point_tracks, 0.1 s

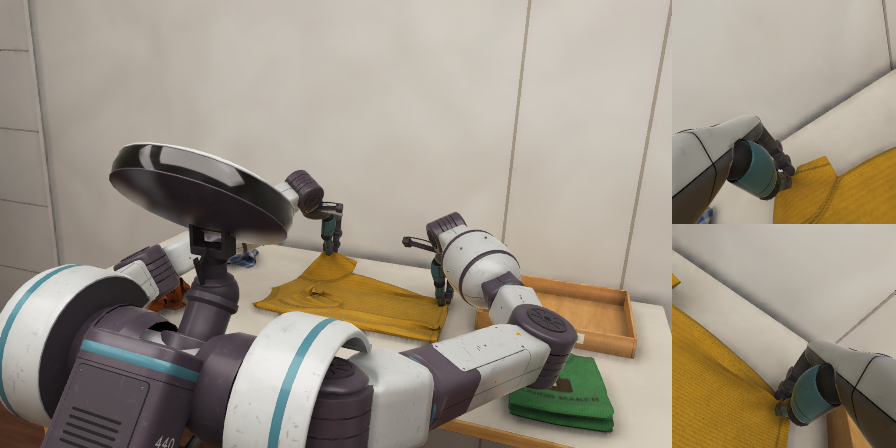R 284 197 1633, -2 95 30, 35 -28 89, 0, tips 21 47 154, 30 64 155, 6 62 155. L -16 69 1756, 3 91 42, -36 41 -84, 0, tips 21 -51 153, 32 -64 155, 6 -63 153. Base. Camera 1487, 3 -95 -30
0: (444.1, 254.6, 1.596)
1: (440.1, 297.9, 1.624)
2: (441.6, 295.0, 1.642)
3: (0.021, 0.047, 0.154)
4: (0.030, 0.064, 0.155)
5: (0.006, 0.062, 0.155)
10: (327.9, 209.0, 1.705)
11: (328.1, 248.6, 1.747)
12: (330.6, 245.5, 1.764)
13: (0.021, -0.051, 0.153)
14: (0.032, -0.064, 0.155)
15: (0.006, -0.063, 0.153)
base: (0.000, 0.000, 0.000)

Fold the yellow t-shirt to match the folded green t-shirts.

0: (444.1, 254.4, 1.589)
1: (440.3, 297.4, 1.620)
2: (441.8, 294.3, 1.638)
3: (0.024, 0.068, 0.147)
4: (0.029, 0.050, 0.150)
5: (0.006, 0.056, 0.152)
10: (327.5, 208.7, 1.699)
11: (327.9, 248.1, 1.743)
12: (330.5, 244.9, 1.759)
13: (0.025, -0.085, 0.138)
14: (0.028, -0.042, 0.144)
15: (0.007, -0.055, 0.149)
